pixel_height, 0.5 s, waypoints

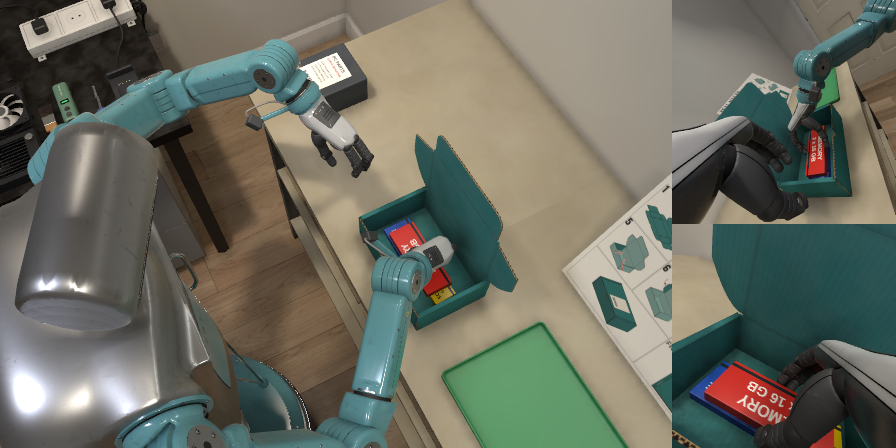R 101 1172 532, -15 94 31, 90 0 44, 54, tips 15 10 125, 21 79 126, 4 79 125. L -43 1015 648, 14 98 -11, -85 18 50, 37, tips 15 -21 124, 21 -73 125, 4 -73 125. Base. Camera 1209, -5 89 46, 100 6 0

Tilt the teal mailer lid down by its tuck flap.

R423243098501500500516t500494500i500510500m500510500 L369140292491457494490t501494499i500506500m500504500 B500500500
